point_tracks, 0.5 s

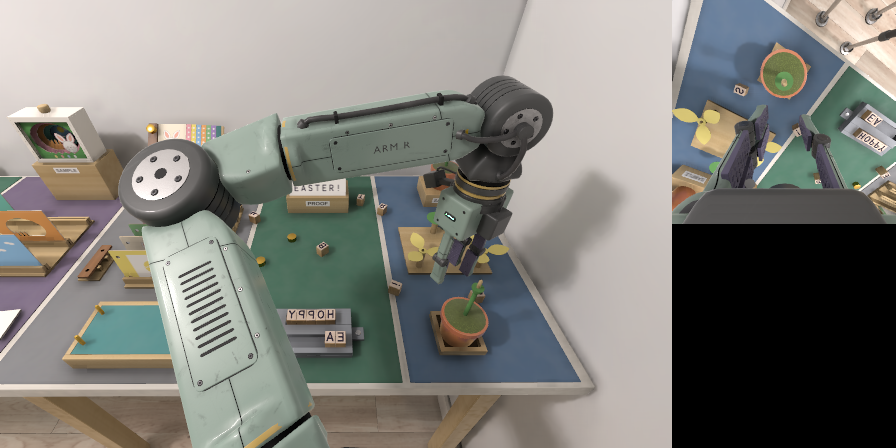R 184 67 504, 0 76 65, -85 34 -40, 40. Base. Camera 513, 0 -75 -66
0: (471.0, 205.6, 0.426)
1: (462.5, 257.8, 0.516)
2: (436.2, 272.3, 0.492)
base: (0.000, 0.000, 0.000)

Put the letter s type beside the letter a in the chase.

0: (510.6, 217.2, 0.476)
1: (501.8, 267.5, 0.558)
2: (469.8, 270.6, 0.553)
